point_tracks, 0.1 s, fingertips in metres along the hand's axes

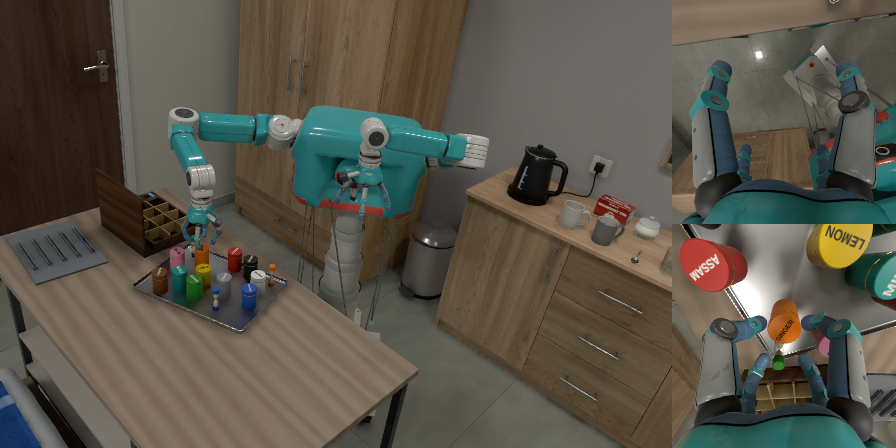R -408 48 1715, -12 85 52, -99 -11 -3, 53, tips 0 -33 123, 33 0 123, 0 33 123, -34 0 123. L 75 -56 1593, -12 85 52, -99 -15 3, 126, tips 0 73 123, 73 0 123, 0 -73 123, -73 0 123. Base. Camera 1071, 12 -85 -51
0: (200.3, 204.8, 1.652)
1: (212.6, 240.3, 1.716)
2: (188.5, 237.6, 1.713)
3 thumb: (0.000, -0.033, 0.123)
4 index: (0.033, 0.000, 0.123)
5 middle: (0.000, 0.033, 0.123)
6 ring: (-0.034, 0.000, 0.123)
10: (367.9, 164.7, 1.531)
11: (336.1, 199.2, 1.595)
12: (387.4, 207.0, 1.591)
13 thumb: (0.000, 0.073, 0.123)
14 index: (0.073, 0.000, 0.123)
15 middle: (0.000, -0.073, 0.123)
16 ring: (-0.073, 0.000, 0.123)
base: (0.000, 0.000, 0.000)

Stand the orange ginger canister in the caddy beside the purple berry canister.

0: (200.6, 209.1, 1.659)
1: (212.9, 244.3, 1.723)
2: (188.8, 241.6, 1.720)
10: (367.9, 164.7, 1.531)
11: (336.0, 199.2, 1.595)
12: (387.3, 207.0, 1.591)
